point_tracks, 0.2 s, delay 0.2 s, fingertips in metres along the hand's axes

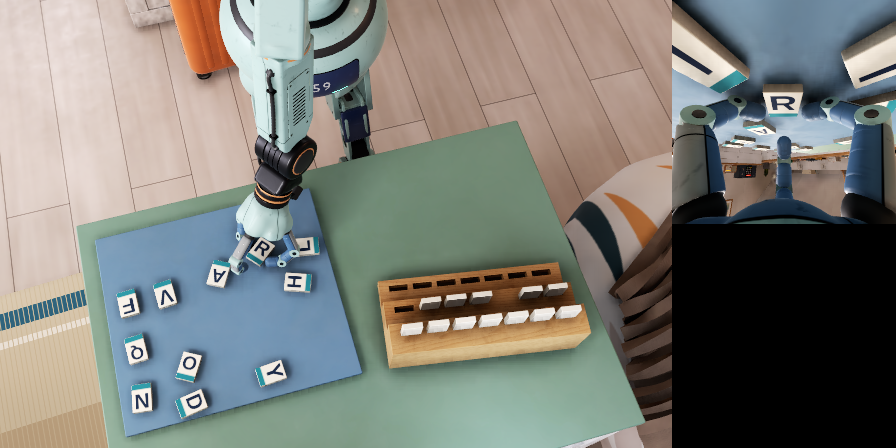R -148 66 1363, -28 73 62, 47 67 -57, 44, tips 0 -30 132, 26 15 132, -26 15 132. Base. Camera 1291, 0 -41 -91
0: (266.3, 210.0, 1.288)
1: (243.8, 248.2, 1.381)
2: (258.7, 273.3, 1.345)
3 thumb: (0.000, -0.030, 0.132)
4 index: (0.026, 0.015, 0.132)
5 middle: (-0.026, 0.015, 0.132)
base: (0.000, 0.000, 0.000)

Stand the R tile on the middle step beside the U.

0: (266.4, 210.2, 1.290)
1: (245.7, 251.2, 1.378)
2: (257.0, 270.4, 1.350)
3 thumb: (0.000, -0.020, 0.132)
4 index: (0.018, 0.010, 0.132)
5 middle: (-0.018, 0.010, 0.132)
